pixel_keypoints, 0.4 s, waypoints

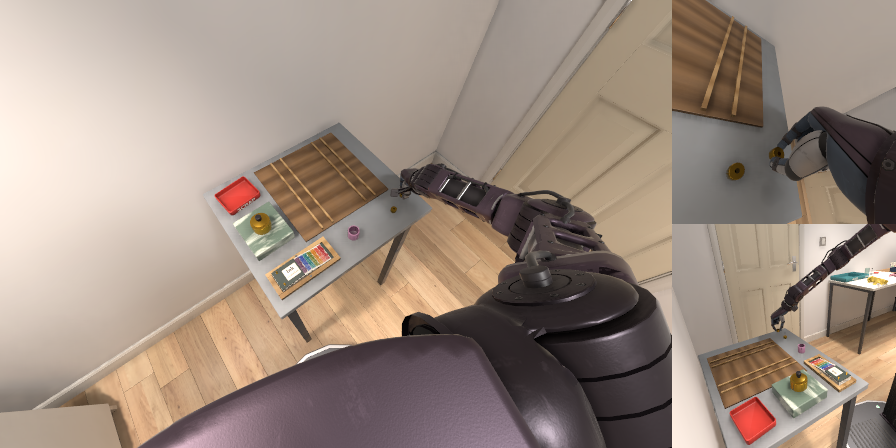R 199 -93 841, 0 49 87, -6 -87 49, 5, tips 13 27 104, 13 51 105, 5 37 55, -8 34 50, -18 34 45. Base. Head -22 61. Camera 1508, 0 -49 -87

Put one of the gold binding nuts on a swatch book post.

R560411430554457442550451436t502509497i501491497m500500498r500501498l500501498 B500500500
